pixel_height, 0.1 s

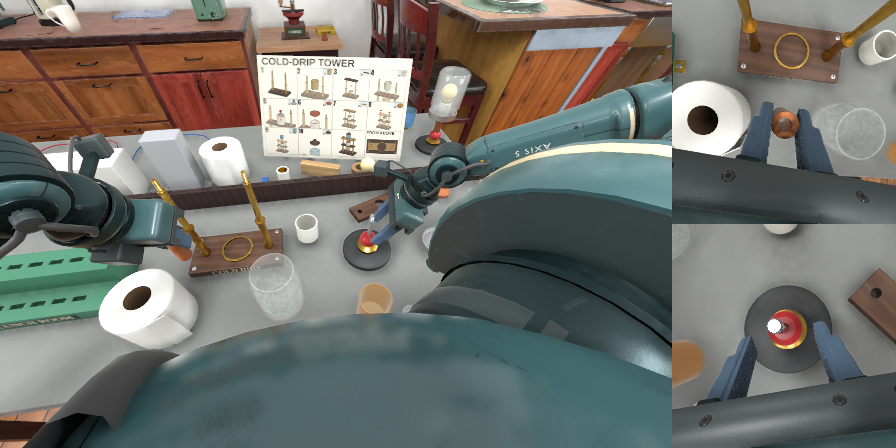R 94 442 358, -46 89 7, 11 -2 99, 56. L -251 312 227, -2 91 42, 100 0 4, 22. Base. Head -38 50. Camera 540, 0 77 64, 100 0 0

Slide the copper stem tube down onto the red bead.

R388215141499500499500 L173240228500500500494 B500500500 E500500
